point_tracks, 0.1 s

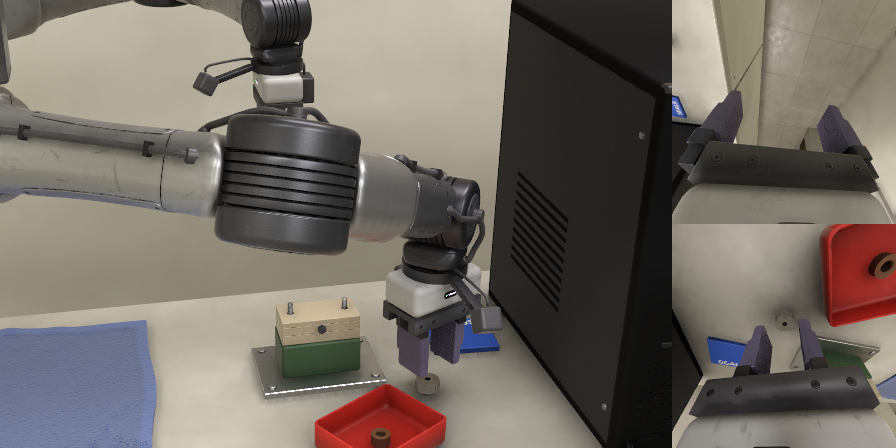R 103 143 1137, -1 91 42, -80 24 -55, 36. L -79 -113 1423, -1 91 41, -23 -41 89, 94. Camera 650, 1 -91 -42
0: (434.2, 255.0, 1.087)
1: (447.2, 345.1, 1.153)
2: (409.2, 361.0, 1.122)
10: (275.9, 55.7, 1.373)
11: (270.3, 127.7, 1.473)
12: (284.9, 155.4, 1.373)

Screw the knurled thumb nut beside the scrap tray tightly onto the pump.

0: (433.7, 259.0, 1.089)
1: (446.9, 348.8, 1.154)
2: (408.8, 364.7, 1.123)
10: (275.8, 55.9, 1.373)
11: (270.3, 127.8, 1.473)
12: (284.9, 155.6, 1.373)
